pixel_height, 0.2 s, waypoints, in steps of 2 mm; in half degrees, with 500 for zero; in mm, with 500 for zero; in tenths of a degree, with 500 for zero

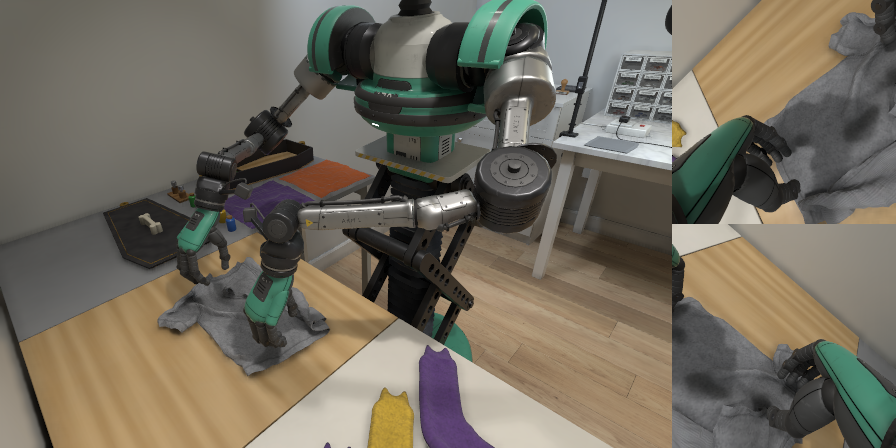R -281 484 661, 15 99 6, -64 14 -76, 37, tips 15 21 124, 21 73 125, 4 73 125, -12 74 121, -27 75 109. L -123 508 532, 27 91 31, 71 -41 58, 31, tips 15 -24 124, 21 -69 126, 4 -70 126, -12 -70 121, -28 -72 110. Base. Camera 1330, -2 50 87, 100 5 0

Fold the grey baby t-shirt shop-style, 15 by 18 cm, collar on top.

R196279423497498504501t500501500m500499500r500500500l500499500 L271323413490501511501t500500500i500500500m500500500r500500500l500500500 B500500500
